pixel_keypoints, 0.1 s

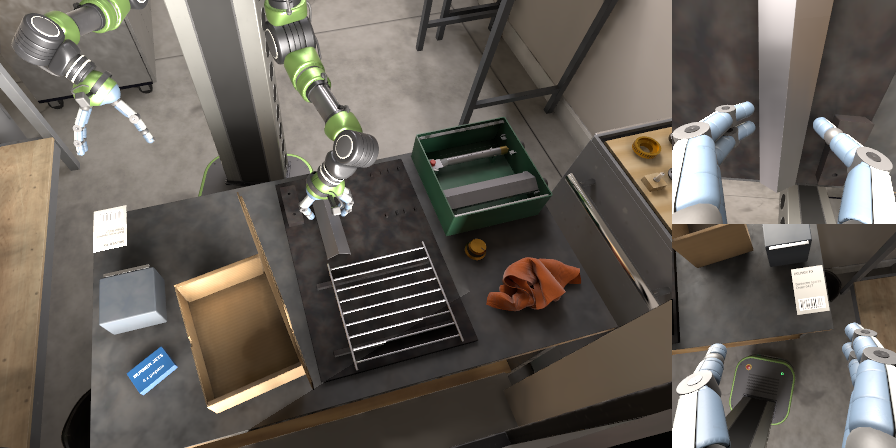R -498 -185 992, 10 86 50, -98 18 -11, 126, tips 0 -75 146, 12 74 147, -12 74 147. L -23 -32 1117, 1 50 87, -97 22 -11, 65, tips 0 42 145, 12 -41 147, -12 -40 146. Base. Camera 982, 0 -51 -86

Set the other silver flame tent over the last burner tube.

R260296500 L488442507473488506507476507t500500500i500500500m500500500 B500500500
